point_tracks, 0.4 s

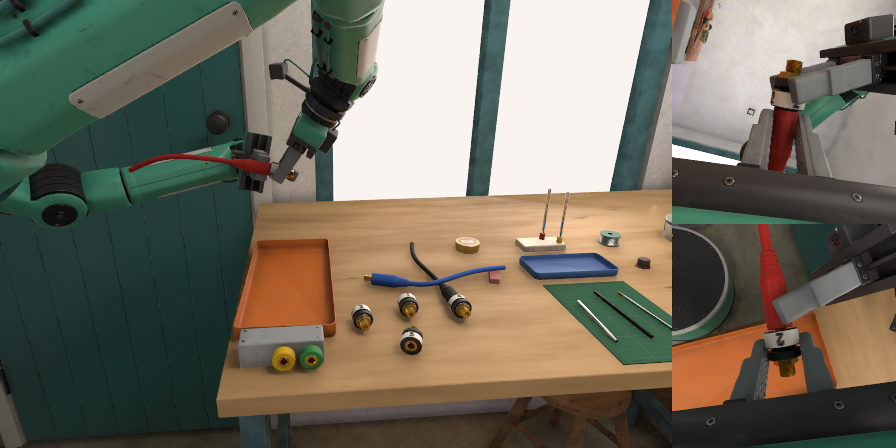R -95 -93 818, -54 68 49, 8 -55 83, 28. L -131 -99 825, 31 23 -92, 20 -97 -17, 21. Camera 1208, -1 -93 -36
0: (316.7, 115.0, 0.758)
1: (278.4, 175.9, 0.798)
2: (283.2, 163.4, 0.838)
10: (251.3, 159.8, 0.936)
11: (262.8, 155.2, 0.822)
12: (258.9, 178.0, 0.829)

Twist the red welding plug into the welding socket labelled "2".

0: (315.8, 114.6, 0.759)
1: (278.8, 171.8, 0.809)
2: (280.7, 166.6, 0.826)
10: (252.6, 146.4, 0.928)
11: (261.1, 160.4, 0.821)
12: (259.5, 171.2, 0.828)
